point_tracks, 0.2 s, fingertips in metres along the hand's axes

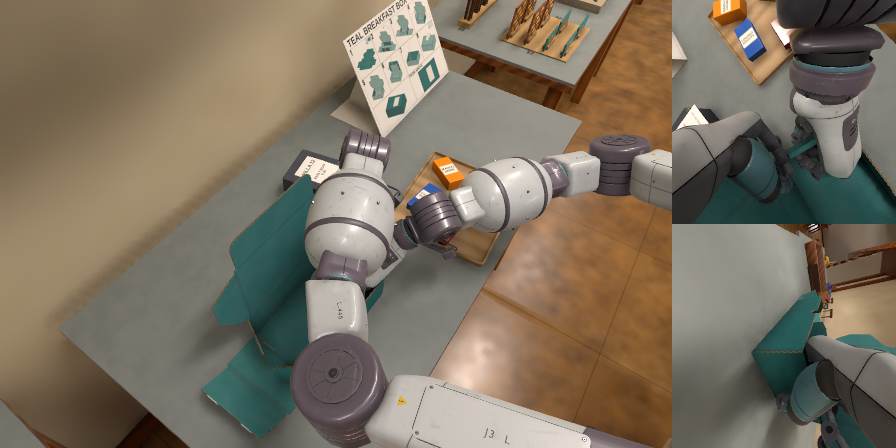R 30 100 1085, -50 8 86, -60 69 -41, 4, tips 22 51 150, 29 75 154, 6 75 155. L -5 55 1039, -51 82 25, -33 8 -94, 0, tips 20 -42 153, 31 -57 150, 6 -53 148. Base. Camera 942, 1 -62 -79
0: (378.5, 266.5, 0.982)
1: (351.2, 262.8, 1.090)
2: (345.1, 270.3, 1.080)
3 thumb: (0.022, 0.051, 0.150)
4 index: (0.029, 0.075, 0.154)
5 middle: (0.006, 0.075, 0.155)
10: (361.6, 202.6, 1.009)
11: (331.4, 248.6, 1.030)
12: (334.4, 247.4, 1.049)
13 thumb: (0.020, -0.042, 0.153)
14 index: (0.031, -0.057, 0.150)
15 middle: (0.006, -0.053, 0.148)
base: (0.000, 0.000, 0.000)

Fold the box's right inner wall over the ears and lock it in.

0: (377.5, 267.2, 0.986)
1: (350.5, 264.1, 1.094)
2: (345.4, 270.4, 1.086)
3 thumb: (0.021, 0.073, 0.140)
4 index: (0.029, 0.054, 0.146)
5 middle: (0.006, 0.068, 0.153)
10: (361.0, 200.3, 0.997)
11: (330.3, 247.3, 1.014)
12: (333.8, 246.2, 1.035)
13 thumb: (0.019, -0.045, 0.152)
14 index: (0.033, -0.068, 0.154)
15 middle: (0.004, -0.067, 0.154)
